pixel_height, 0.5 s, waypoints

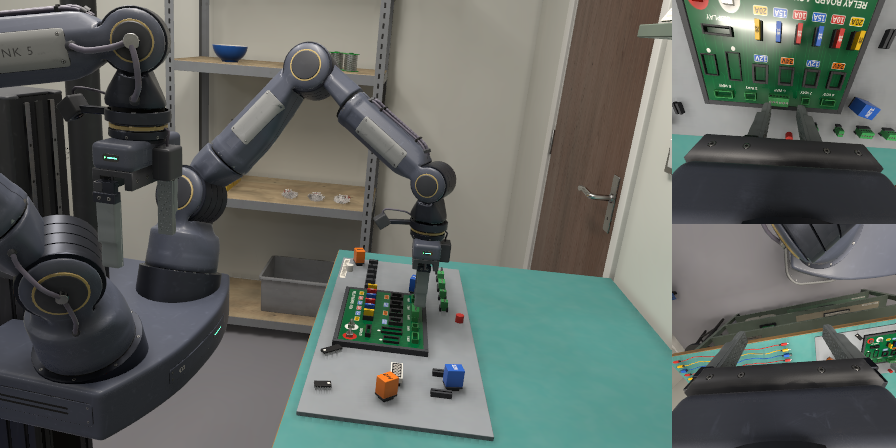R -211 244 663, 0 100 0, 22 0 98, 110. L 193 464 1050, 0 100 0, 12 0 99, 36. Base. Camera 526, 2 30 95, 100 -7 0

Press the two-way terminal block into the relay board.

R142238282500500500500 L441278061500491500500 B500500500
